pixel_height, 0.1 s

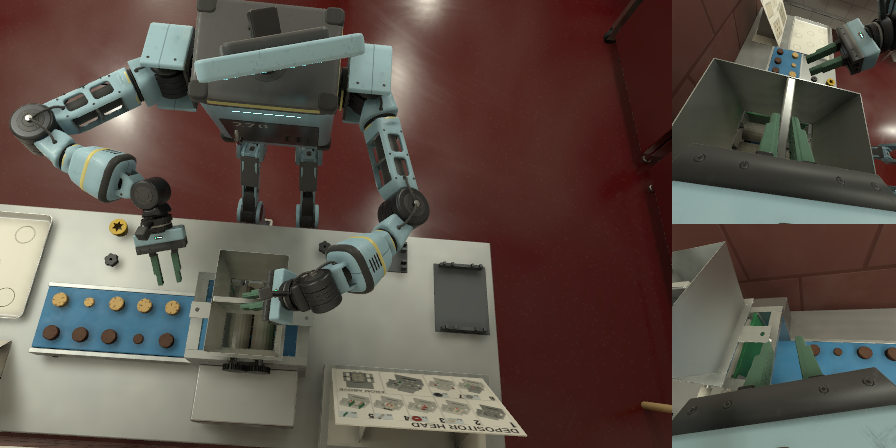R -313 1175 366, 17 57 -80, -98 0 -21, 32. L -117 1116 297, -77 64 5, 6 -1 100, 14. Base. Camera 1506, 7 91 40, 100 -7 0

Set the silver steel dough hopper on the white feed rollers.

R169277330 L245301388500500500486 B500500500
